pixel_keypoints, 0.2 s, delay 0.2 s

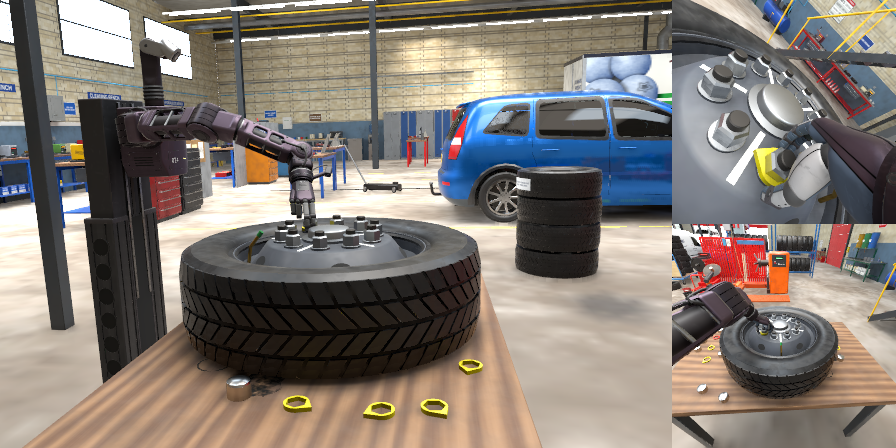R -70 3 1410, 3 99 17, 10 16 -98, 50, tips 13 8 104, 21 71 105, 6 71 105, -8 35 51, -18 34 46. Base. Camera 463, -3 -98 -17

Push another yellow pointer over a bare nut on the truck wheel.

R470422498472488501473495496t500499500i499500500m500500500r500499504l501499503
